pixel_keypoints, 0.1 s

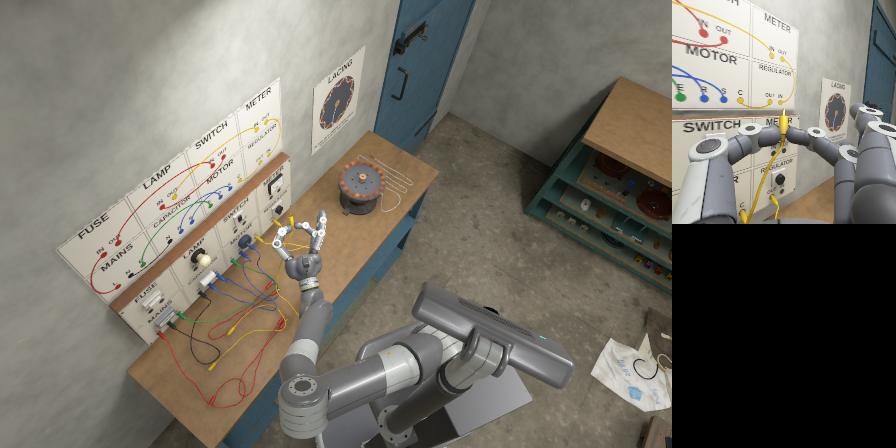R -133 3 1365, -27 -94 20, 95 -23 23, 5, tips 0 -16 159, 30 95 177, 0 12 161, -30 95 176. Base. Camera 2381, 7 -53 -85

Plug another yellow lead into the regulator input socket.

R466554497453499497458498495t500509494i500499500m500486492r500500500 B500500500
